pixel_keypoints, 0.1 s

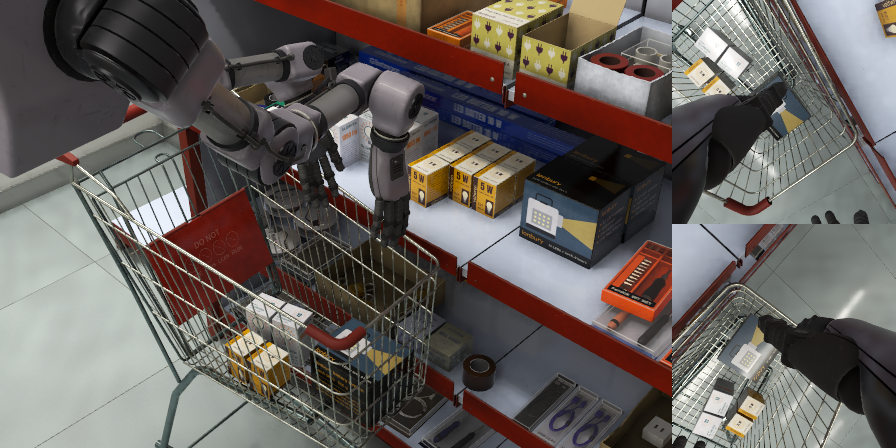R 54 -54 1587, -55 33 77, 49 87 -2, 40, tips 68 88 87, 30 138 102, 5 148 107, -20 140 103, -43 118 90. L 26 -98 1635, 70 65 -30, 26 -62 -74, 28, tips 56 -104 74, 30 -140 101, 5 -153 102, -20 -145 97, -44 -119 89. Base. Camera 1417, -3 -82 -57

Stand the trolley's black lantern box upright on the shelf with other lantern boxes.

R569431508t500500500i500500500m500500500r500500500l500500500 L470374507517419506509447508t500500500i500497496r500500500l499498497 B500500500
